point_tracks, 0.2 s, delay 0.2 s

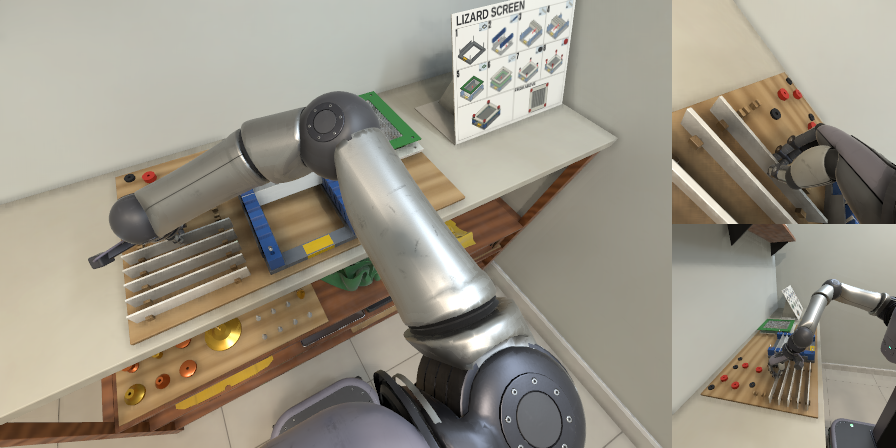R -319 26 584, 1 57 82, -45 -73 51, 0, tips 13 33 105, 20 45 105, 6 45 105, -8 34 54. Base. Head -27 56. Camera 1415, 0 -56 -83
0: (144.9, 198.2, 0.485)
1: (178.3, 239.8, 0.579)
2: (176.5, 232.3, 0.589)
3: (0.013, 0.033, 0.105)
4: (0.020, 0.045, 0.105)
5: (0.006, 0.045, 0.105)
6: (-0.008, 0.034, 0.054)
base: (0.000, 0.000, 0.000)
head: (-0.464, 0.970)

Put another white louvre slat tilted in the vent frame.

0: (133.8, 184.6, 0.458)
1: (170.6, 230.6, 0.551)
2: (169.0, 223.0, 0.562)
3: (0.014, 0.048, 0.099)
4: (0.018, 0.039, 0.103)
5: (0.005, 0.038, 0.101)
6: (-0.008, 0.034, 0.051)
